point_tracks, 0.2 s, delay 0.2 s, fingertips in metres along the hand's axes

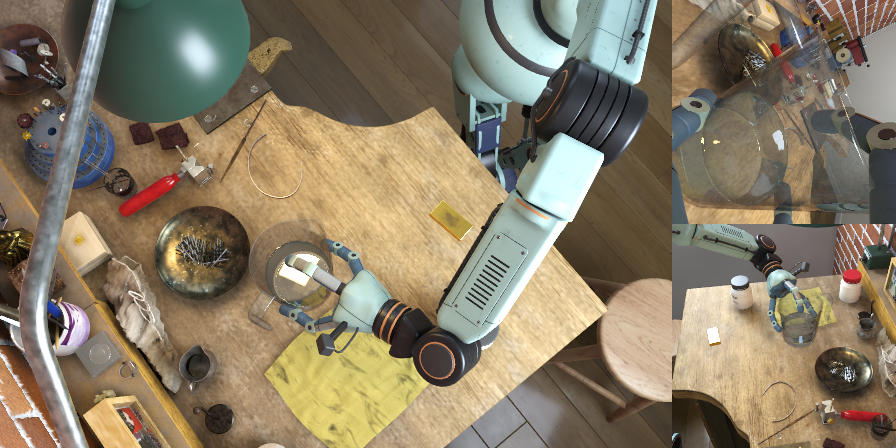R -53 70 943, -80 -40 44, 31 -91 -26, 97, tips 0 -68 147, 29 17 144, -60 33 147. Camera 1060, 0 -23 -97
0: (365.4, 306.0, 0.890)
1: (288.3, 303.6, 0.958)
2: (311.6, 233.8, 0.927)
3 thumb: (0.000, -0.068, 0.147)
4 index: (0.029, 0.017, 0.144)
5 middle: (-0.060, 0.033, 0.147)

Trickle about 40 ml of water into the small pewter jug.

0: (365.3, 297.5, 0.867)
1: (294.3, 314.9, 0.939)
2: (295.6, 248.5, 0.919)
3 thumb: (-0.002, -0.031, 0.145)
4 index: (0.024, 0.014, 0.144)
5 middle: (-0.017, -0.003, 0.138)
